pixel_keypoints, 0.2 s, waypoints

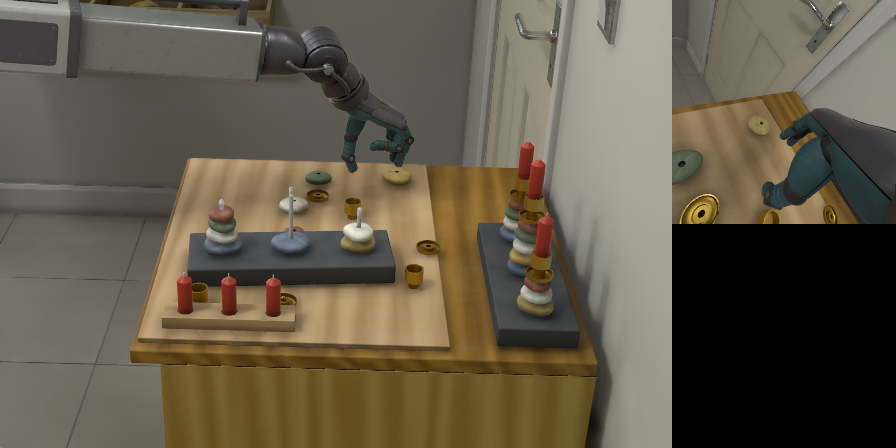R 64 -104 1834, -4 88 47, 90 -18 40, 65, tips 15 8 122, 24 88 123, 6 87 123, -8 31 78, -18 32 70. Base. Camera 1667, 3 -88 -48

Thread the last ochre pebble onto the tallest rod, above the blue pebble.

R556299525531404526572392524t500500500i500500500m500500500r500500500l500500500 B500500500
